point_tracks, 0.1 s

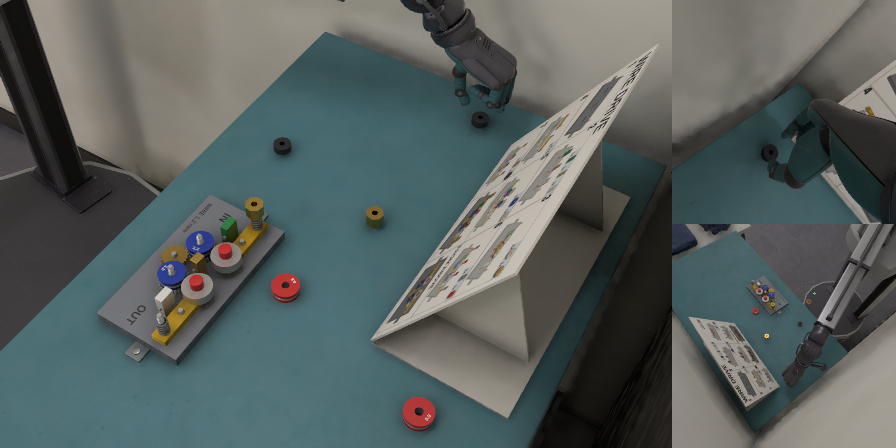R 228 -190 1246, -2 63 77, 95 24 -18, 20, tips 15 21 122, 15 75 123, 6 36 86, -8 31 78, -18 32 70. Base. Camera 890, 1 -63 -77
0: (495.4, 37.8, 1.153)
1: (469.7, 98.0, 1.249)
2: (495.0, 103.5, 1.242)
3: (0.015, 0.021, 0.122)
4: (0.015, 0.075, 0.123)
5: (0.006, 0.036, 0.086)
6: (-0.008, 0.031, 0.078)
7: (-0.018, 0.032, 0.070)
base: (0.000, 0.000, 0.000)

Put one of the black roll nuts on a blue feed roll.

0: (494.2, 46.9, 1.166)
1: (468.7, 105.7, 1.262)
2: (493.8, 111.4, 1.255)
3: (0.014, 0.021, 0.122)
6: (-0.008, 0.031, 0.077)
